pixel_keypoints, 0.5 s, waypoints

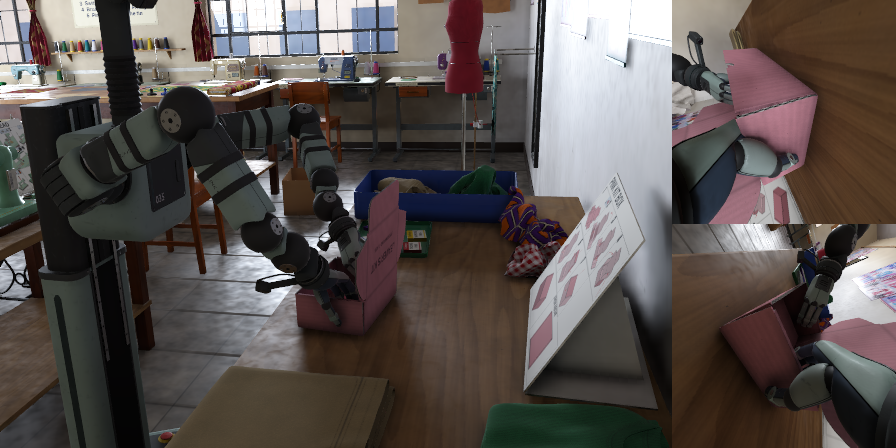R 9 176 1275, 35 91 23, 39 -36 85, 29, tips 13 26 104, 17 68 106, 3 67 106, -11 63 103. L 84 117 1469, 75 66 6, 22 -34 91, 5, tips 14 -38 103, 17 -54 104, 4 -56 104, -10 -56 102. Base. Camera 577, -4 -95 -29

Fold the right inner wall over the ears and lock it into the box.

R483550517500644501508633499t499505500i500499500m500500500r500499499 L495527502537578500536583504t503474485i500509497m500507498r500506499 B500500500
